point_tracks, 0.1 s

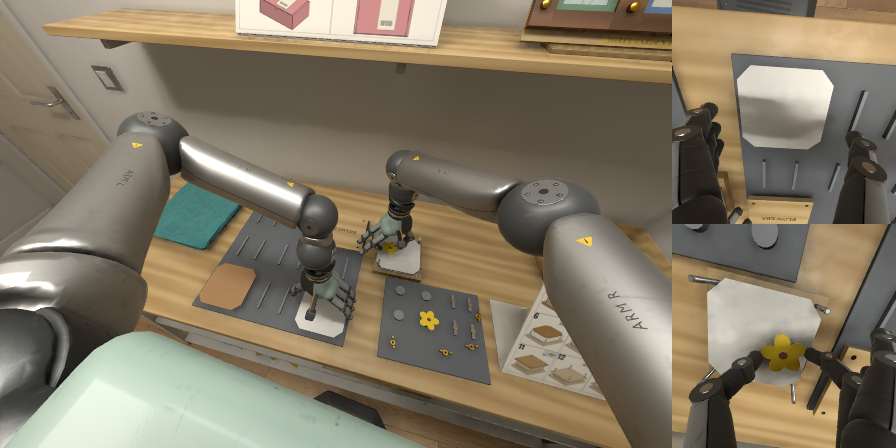R 173 70 776, 1 68 73, -100 5 -3, 47, tips 0 -34 144, 23 95 135, 0 31 146, -23 95 136. L -36 201 646, 1 65 76, -97 -19 17, 126, tips 0 81 141, 23 -80 143, 0 -80 144, -23 -79 143. Base. Head 19 49. Camera 691, 0 -66 -75
0: (395.7, 219.0, 0.688)
1: (399.7, 244.4, 0.778)
2: (378.8, 245.6, 0.775)
3: (0.000, -0.034, 0.144)
4: (0.023, 0.095, 0.135)
5: (0.000, 0.031, 0.146)
6: (-0.023, 0.095, 0.136)
10: (318.6, 277.0, 0.555)
11: (295.4, 292.2, 0.659)
12: (348.2, 305.8, 0.633)
13: (0.000, 0.081, 0.141)
14: (0.023, -0.080, 0.143)
15: (0.000, -0.080, 0.144)
16: (-0.023, -0.079, 0.143)
base: (0.000, 0.000, 0.000)
head: (0.329, 0.850)

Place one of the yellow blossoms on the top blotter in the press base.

0: (395.3, 221.0, 0.695)
1: (397.0, 246.1, 0.784)
2: (380.9, 247.0, 0.782)
3: (0.000, -0.032, 0.145)
5: (0.000, 0.029, 0.146)
6: (-0.023, 0.095, 0.135)
10: (318.9, 277.1, 0.555)
11: (295.5, 292.2, 0.658)
12: (348.3, 305.9, 0.633)
13: (0.000, 0.081, 0.142)
14: (0.023, -0.080, 0.144)
16: (-0.023, -0.080, 0.144)
